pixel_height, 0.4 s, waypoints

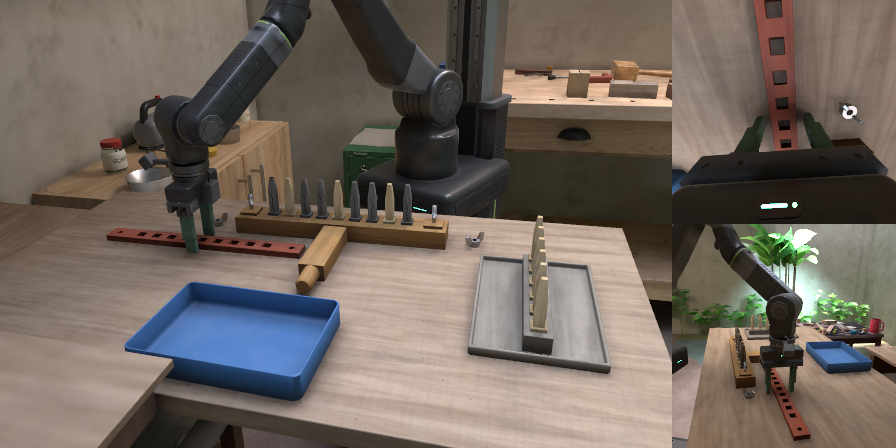R -270 455 957, 0 100 0, 26 0 97, 56. Base. Camera 469, -2 41 91, 100 4 0

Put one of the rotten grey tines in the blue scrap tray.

R198225040500500500478 B500500500
